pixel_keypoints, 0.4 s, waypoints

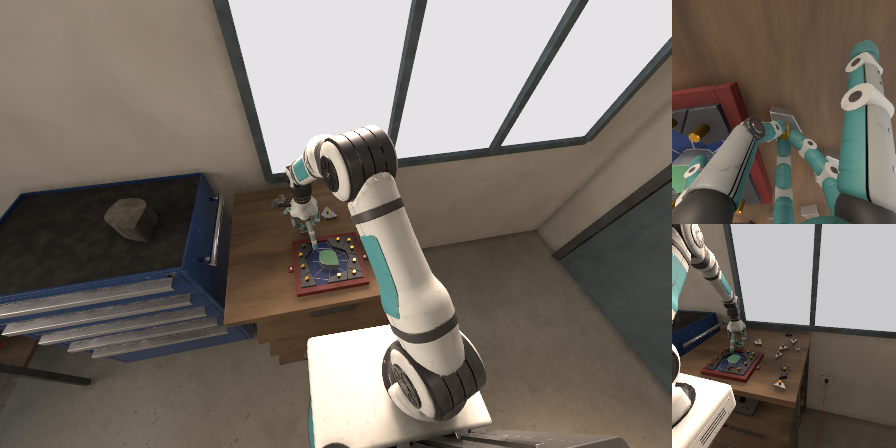R -113 5 964, 0 62 79, 78 -49 39, 7, tips 0 -11 147, 102 -33 138, 7 10 147, -7 9 146, -106 -35 134. Base. Camera 804, 0 -62 -79

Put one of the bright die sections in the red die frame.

R469460453470495460473492456t500514491i494503504m491488492r507491493l509503507 B500500500
